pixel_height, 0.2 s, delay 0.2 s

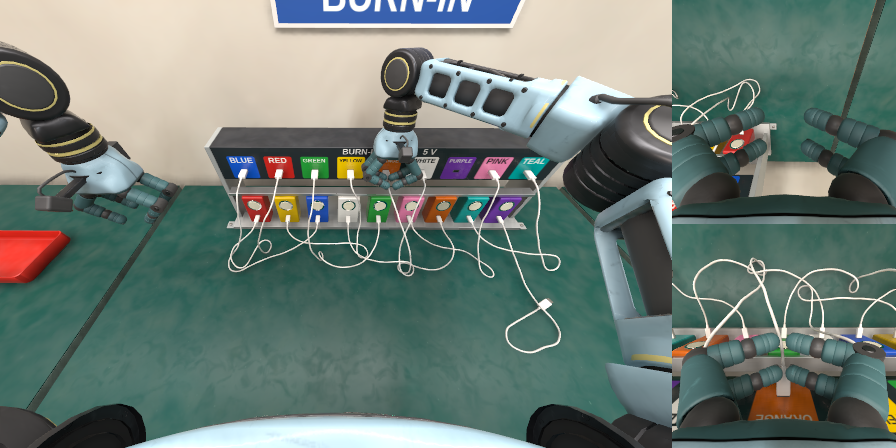R 119 341 390, 0 98 -18, -100 0 0, 4, tips 19 -11 107, 19 9 107, -19 9 107, -19 -9 107. L -345 307 272, 0 100 0, -100 0 -1, 34, tips 19 25 110, 19 -25 109, -19 -25 109, -19 25 110. Base. Head 0 50. Camera 518, 0 77 64, 100 0 0

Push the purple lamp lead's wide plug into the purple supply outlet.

R388191178500500500529t500487503i500516503m500517503r500483503 L146216211500500500501t500500500i500500500m500500500r500500500 B500500500 E500500
